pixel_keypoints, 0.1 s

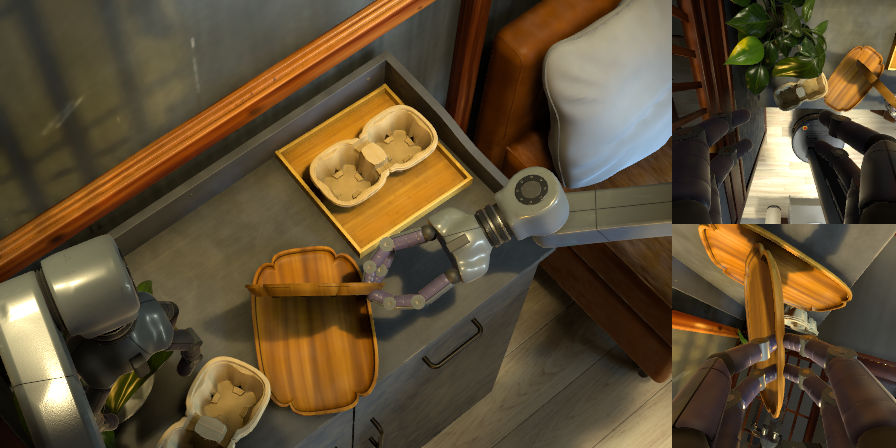R 60 97 1626, -86 49 14, 48 87 -12, 0, tips 22 -11 175, 22 7 175, -22 5 174, -22 -12 175. L -234 182 1304, 0 47 88, 78 -55 29, 86, tips 22 53 176, 22 -52 176, -22 -52 176, -22 52 176. Camera 2431, 0 -47 -88

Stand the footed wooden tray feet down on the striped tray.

R610543502538599506545616508t500525487i500466478m500469482r500535479 L288667503340687502268762503i500500500m500500500r500500500
